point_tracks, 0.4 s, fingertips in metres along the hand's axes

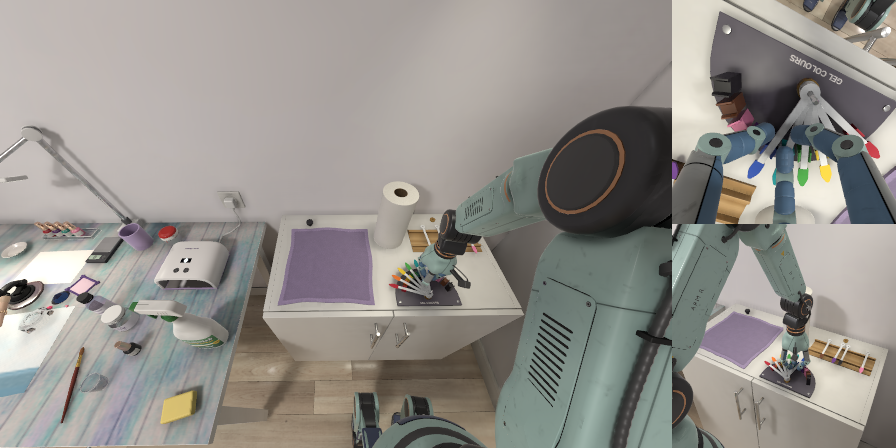R 293 167 715, 1 64 77, -100 -6 6, 17, tips 0 -19 148, 13 9 147, -13 8 147. Base. Camera 697, 0 -65 -76
0: (439.9, 255.4, 0.624)
1: (432.6, 275.8, 0.714)
2: (420.7, 274.9, 0.717)
3 thumb: (0.000, -0.019, 0.148)
4 index: (0.013, 0.009, 0.147)
5 middle: (-0.013, 0.008, 0.147)
base: (0.000, 0.000, 0.000)

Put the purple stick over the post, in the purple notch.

0: (442.2, 250.7, 0.614)
1: (434.6, 272.2, 0.705)
2: (422.4, 270.9, 0.708)
3 thumb: (0.000, -0.017, 0.147)
4 index: (0.014, 0.009, 0.147)
5 middle: (-0.015, 0.009, 0.147)
